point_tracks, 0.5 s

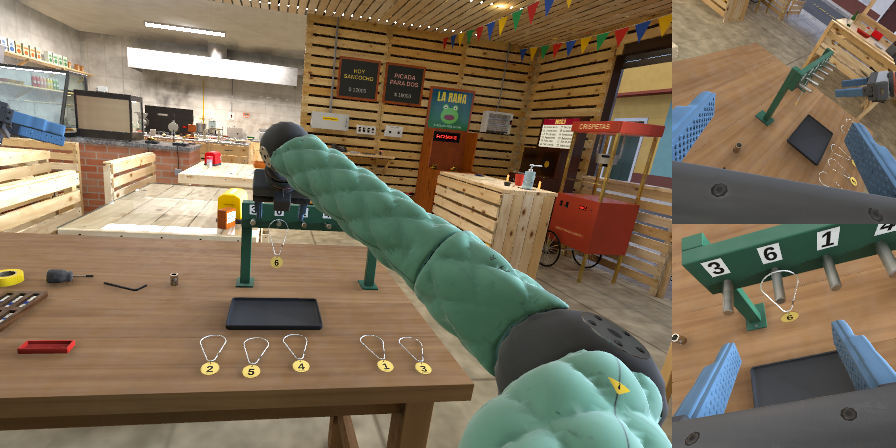R -121 -23 807, -18 51 84, 98 5 17, 77. L -550 -176 734, 79 18 58, 59 2 -81, 110. Camera 1212, 9 -97 -24
0: (282.3, 178.7, 0.705)
1: (256.3, 211.0, 0.798)
2: (301.7, 213.5, 0.815)
10: (-26.3, 112.3, 0.664)
11: (55.8, 128.0, 0.682)
12: (56.6, 139.3, 0.786)

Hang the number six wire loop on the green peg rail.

done
